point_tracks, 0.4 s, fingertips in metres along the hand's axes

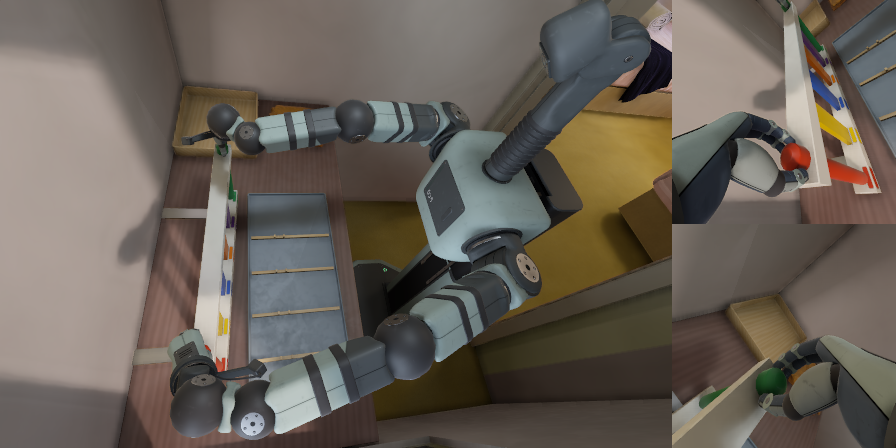R -311 -212 855, -19 50 84, -28 -85 45, 28, tips 12 17 105, 20 58 105, 5 57 106, -9 36 47. L -256 246 592, -19 50 84, 57 76 -32, 28, tips 12 -18 104, 20 -59 106, 6 -59 106, -8 -37 47. Base. Camera 1727, 19 -50 -84
0: (215.6, 110.1, 0.754)
1: (222.7, 152.1, 0.844)
2: (220.6, 139.1, 0.866)
3 thumb: (0.012, 0.017, 0.105)
4 index: (0.020, 0.058, 0.105)
5 middle: (0.005, 0.057, 0.106)
6 ring: (-0.009, 0.036, 0.047)
10: (186.7, 340.9, 0.491)
11: (205.4, 363.8, 0.585)
12: (194.4, 341.2, 0.600)
13 thumb: (0.012, -0.018, 0.104)
14 index: (0.020, -0.059, 0.106)
15 middle: (0.006, -0.059, 0.106)
16 ring: (-0.008, -0.037, 0.047)
base: (0.000, 0.000, 0.000)

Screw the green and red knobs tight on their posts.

0: (215.7, 109.9, 0.754)
1: (226.8, 153.0, 0.845)
2: (216.8, 137.5, 0.866)
3 thumb: (0.012, 0.010, 0.104)
4 index: (0.020, 0.066, 0.105)
5 middle: (0.005, 0.066, 0.105)
6 ring: (-0.009, 0.035, 0.051)
10: (186.2, 340.4, 0.491)
11: (211.6, 362.9, 0.587)
12: (187.8, 341.1, 0.598)
13 thumb: (0.012, -0.013, 0.104)
14 index: (0.020, -0.068, 0.105)
15 middle: (0.006, -0.067, 0.105)
16 ring: (-0.008, -0.035, 0.052)
